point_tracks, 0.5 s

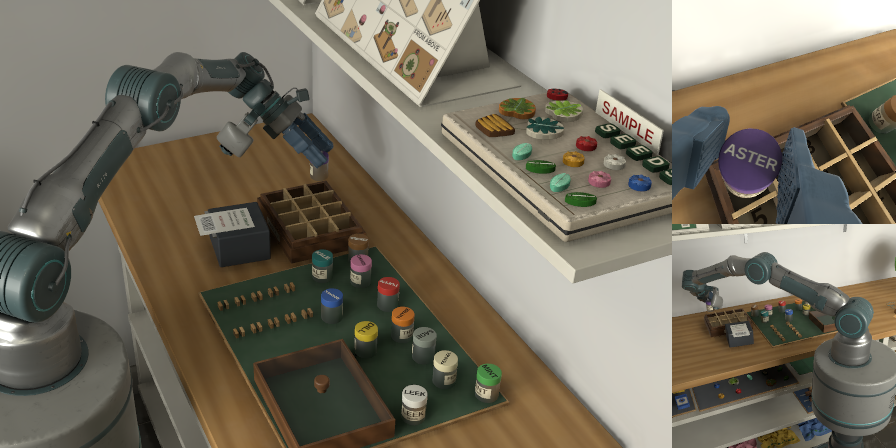R -36 -142 2127, 67 71 21, -30 52 -80, 41. Base. Camera 1201, 1 -83 -56
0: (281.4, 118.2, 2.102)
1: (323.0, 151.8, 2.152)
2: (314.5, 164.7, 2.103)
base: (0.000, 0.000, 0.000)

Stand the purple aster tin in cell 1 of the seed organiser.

0: (280.8, 132.8, 2.120)
1: (322.1, 165.9, 2.169)
2: (314.4, 178.0, 2.124)
